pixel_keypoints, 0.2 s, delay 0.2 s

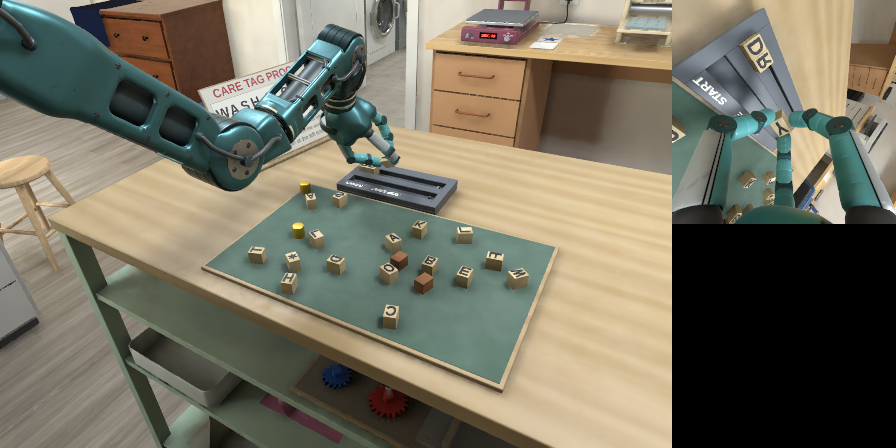R 96 -134 929, 63 46 63, 77 -46 -43, 22, tips 0 -21 152, 13 8 150, -19 11 152. Base. Camera 494, -6 -83 -55

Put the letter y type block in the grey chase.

R525309530543388519551391516t500503499i500500500m504498498
